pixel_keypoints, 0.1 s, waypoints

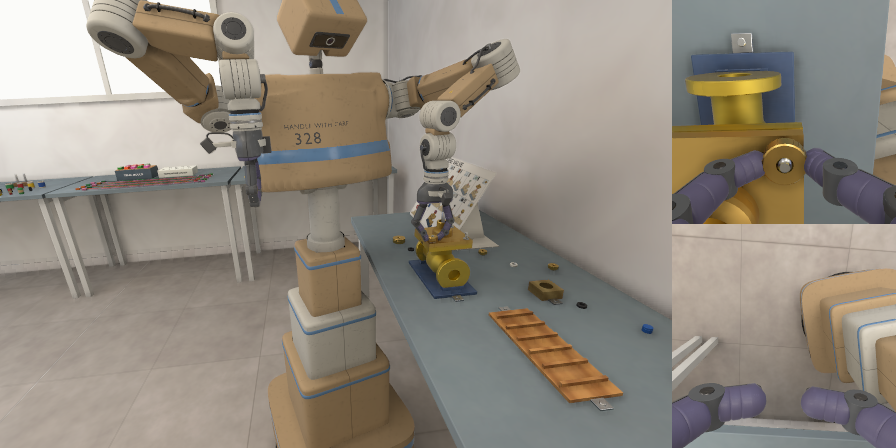R -160 -39 690, 5 94 34, -14 -33 93, 18, tips 0 -18 131, 0 17 131. L 259 31 908, 5 94 34, -99 9 -10, 19, tips 0 19 145, 0 -17 146. Base. Camera 504, -5 -94 -34

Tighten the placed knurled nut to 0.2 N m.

R413380501420473505422466497t500499500i500500500 L597451501587517500603514501t500505500i500495500 B500500499
